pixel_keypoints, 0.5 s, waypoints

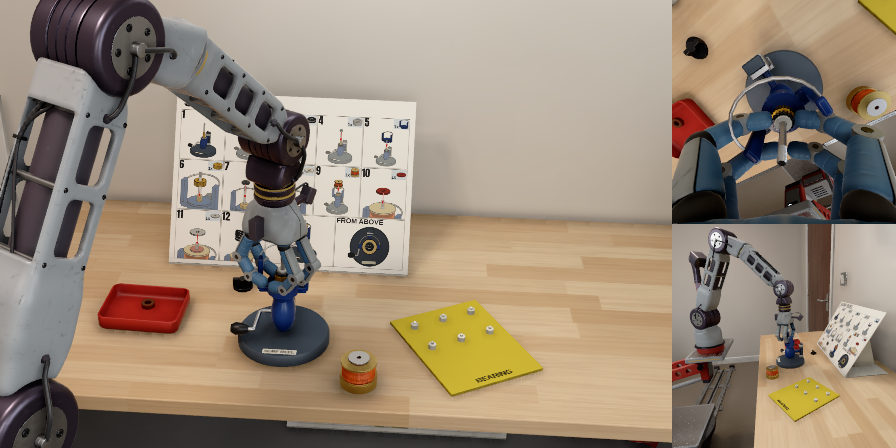R -91 92 1522, -2 87 50, 82 30 -48, 20, tips 18 -18 131, 18 18 131, -18 11 129, -18 -11 129. Camera 952, 1 -87 -50

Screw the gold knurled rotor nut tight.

R433478511437573511433586510t500505498i500491496m500496498r500503499
